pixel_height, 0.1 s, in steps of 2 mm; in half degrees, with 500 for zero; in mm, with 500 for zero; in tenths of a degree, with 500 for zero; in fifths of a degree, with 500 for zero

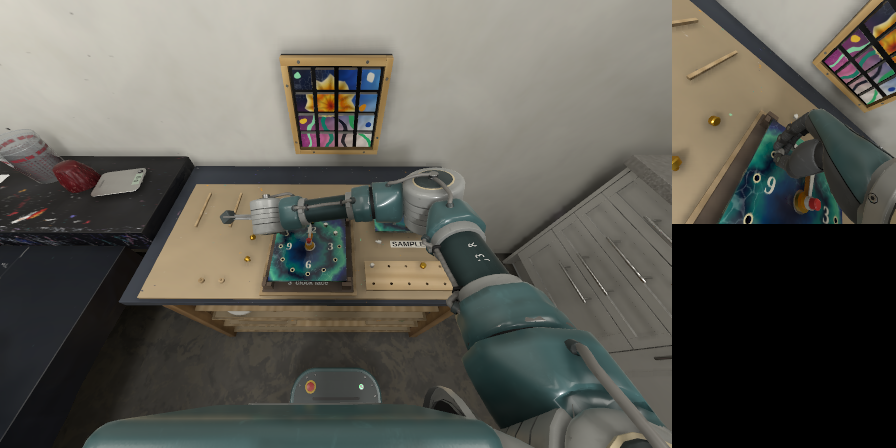R -159 568 392, -1 100 -1, -1 1 100, 3, tips 16 38 124, 24 54 125, 7 57 125, -10 43 56, -22 41 51. Base. Head 0 54. Camera 1454, 0 81 59, 100 0 0

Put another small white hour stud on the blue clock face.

R284228443500500500497t501516495i498494498m499490495r500501500l500500500 B500500500
